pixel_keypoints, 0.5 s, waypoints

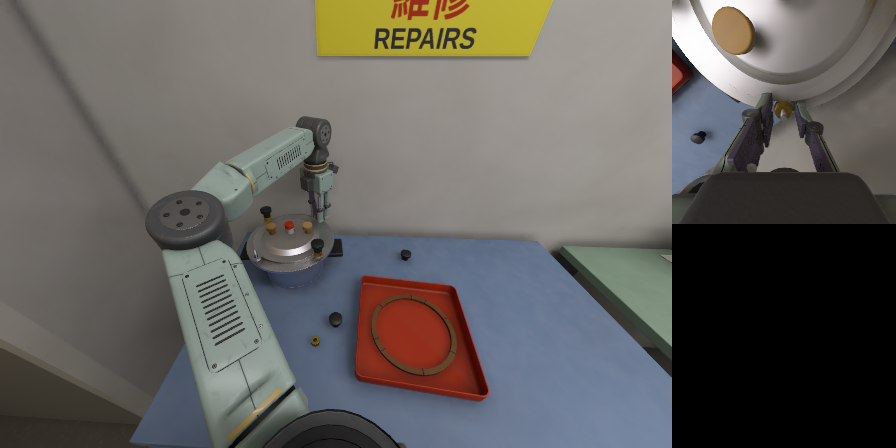R -56 -35 709, 0 79 61, -74 -41 53, 29. Base. Camera 561, 0 -79 -61

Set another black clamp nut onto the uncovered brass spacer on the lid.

R482417470491477467476465479 B500500500
